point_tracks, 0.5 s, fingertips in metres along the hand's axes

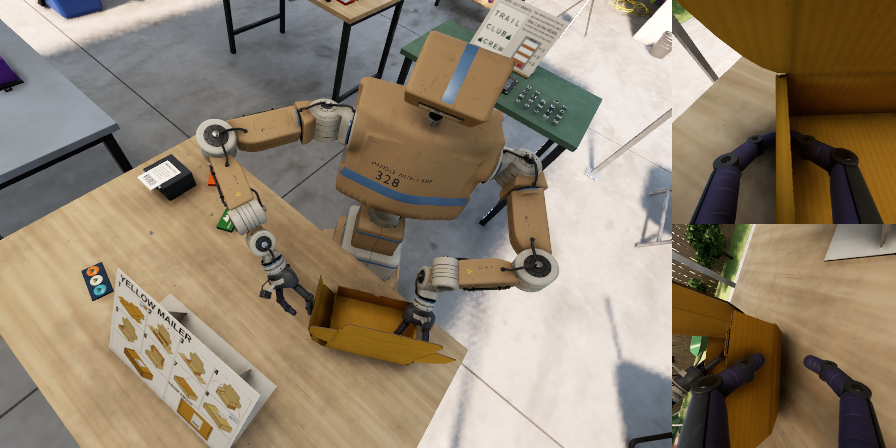R -98 244 854, 40 85 34, -82 17 54, 45, tips 0 -30 146, 0 31 147. L 214 377 911, -25 94 22, -97 -25 -4, 4, tips 0 10 143, 0 -11 144. Base. Camera 952, 15 -52 -84
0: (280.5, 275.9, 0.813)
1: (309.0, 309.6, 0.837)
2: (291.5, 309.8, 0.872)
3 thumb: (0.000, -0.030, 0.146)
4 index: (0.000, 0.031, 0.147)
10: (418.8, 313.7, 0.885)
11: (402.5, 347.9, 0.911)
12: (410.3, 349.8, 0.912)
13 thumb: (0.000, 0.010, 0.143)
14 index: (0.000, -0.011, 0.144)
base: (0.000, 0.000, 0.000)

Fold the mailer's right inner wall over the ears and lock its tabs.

0: (315.0, 280.0, 0.835)
1: (337.6, 318.8, 0.839)
2: (318.4, 318.5, 0.874)
3 thumb: (0.000, -0.031, 0.146)
10: (418.0, 313.9, 0.892)
11: (402.8, 348.6, 0.915)
12: (409.2, 350.1, 0.916)
13 thumb: (0.000, 0.004, 0.141)
14 index: (0.000, 0.002, 0.139)
